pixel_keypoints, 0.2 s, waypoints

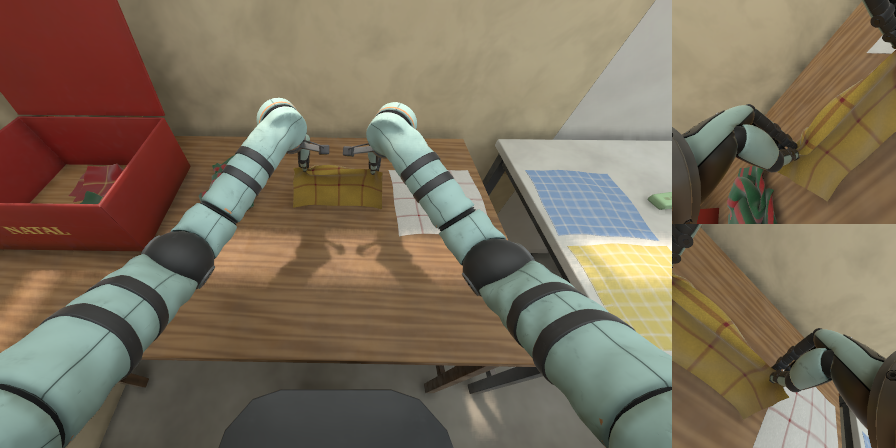R 94 -141 689, 0 60 80, 7 -80 60, 0, tips 13 32 104, 17 41 105, 2 38 103. L -80 -150 694, 0 61 80, -6 79 -60, 0, tips 14 -30 103, 17 -39 104, 3 -36 104. Base. Head 0 46. Camera 1375, 0 -61 -79

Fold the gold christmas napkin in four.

R544338452538410457538402458t503527486i498483491m502494496 L461334451466406457467398458t502476489i498516491m501506496 E500500
